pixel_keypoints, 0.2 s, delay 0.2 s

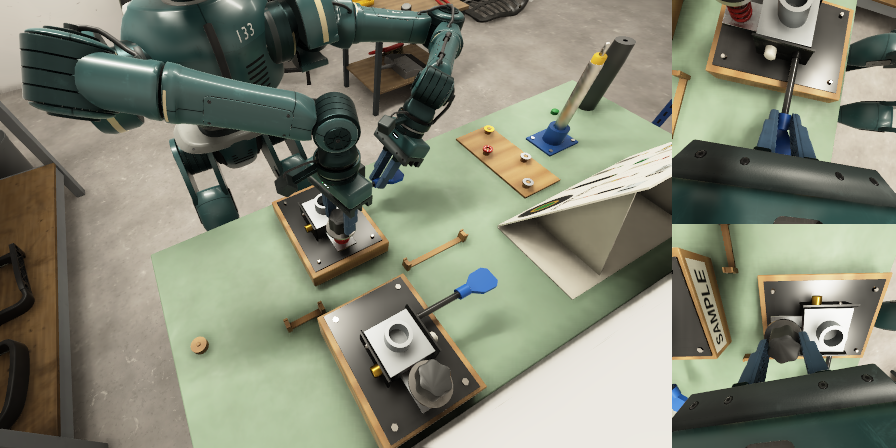R 8 -9 614, 5 59 80, -64 -60 48, 41. L 93 -97 734, -39 72 58, -46 -70 55, 17. Base. Camera 606, -5 -60 -80

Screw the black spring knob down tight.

R501422504511506507496479501 L570361501538426497545439504 B500500500
